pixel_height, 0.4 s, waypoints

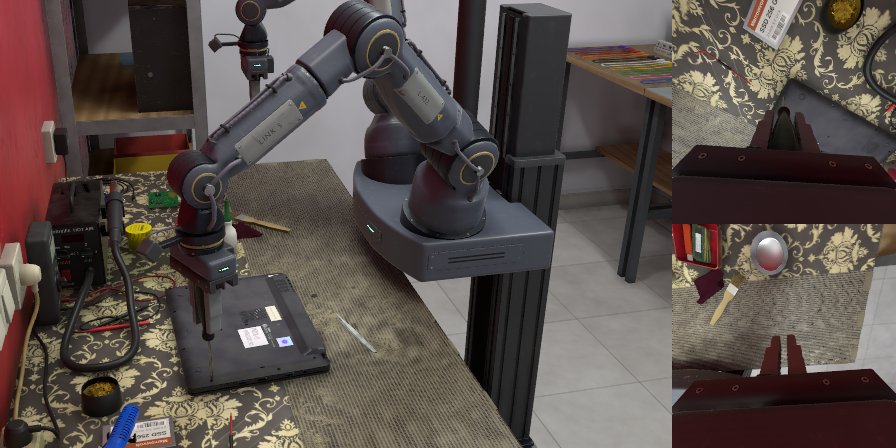R -186 514 1836, 0 100 0, -24 0 97, 8. L -188 617 1031, 0 100 0, -65 0 76, 26. Base. Camera 747, 0 41 91, 100 -1 0

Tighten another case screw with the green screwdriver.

R254104233500500500501 L206319130500397500474 B500500500
